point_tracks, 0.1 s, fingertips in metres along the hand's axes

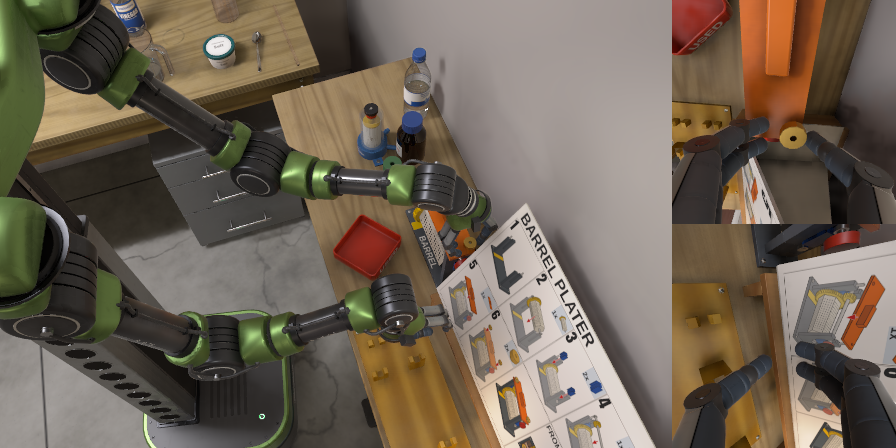R 203 211 1279, 67 19 72, 69 -52 -51, 23, tips 0 -21 145, 12 20 146, -12 19 147. L 275 42 1315, 14 58 81, 95 -30 5, 36, tips 0 29 146, 12 -23 147, -12 -24 146. Base. Camera 1356, -7 -48 -87
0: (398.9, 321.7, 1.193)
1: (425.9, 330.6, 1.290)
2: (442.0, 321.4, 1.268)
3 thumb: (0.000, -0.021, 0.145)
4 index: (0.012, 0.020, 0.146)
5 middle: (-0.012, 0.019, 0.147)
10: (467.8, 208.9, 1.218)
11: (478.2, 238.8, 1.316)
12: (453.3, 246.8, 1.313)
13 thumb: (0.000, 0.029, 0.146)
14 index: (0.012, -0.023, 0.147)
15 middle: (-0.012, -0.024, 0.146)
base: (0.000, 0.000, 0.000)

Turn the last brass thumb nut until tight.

0: (399.1, 323.6, 1.192)
1: (426.0, 332.2, 1.289)
2: (442.3, 323.1, 1.267)
3 thumb: (0.000, -0.021, 0.146)
4 index: (0.012, 0.020, 0.147)
10: (479.2, 203.2, 1.222)
11: (487.2, 233.9, 1.321)
12: (465.1, 240.8, 1.318)
13 thumb: (0.000, 0.024, 0.145)
15 middle: (-0.012, -0.023, 0.147)
base: (0.000, 0.000, -0.001)
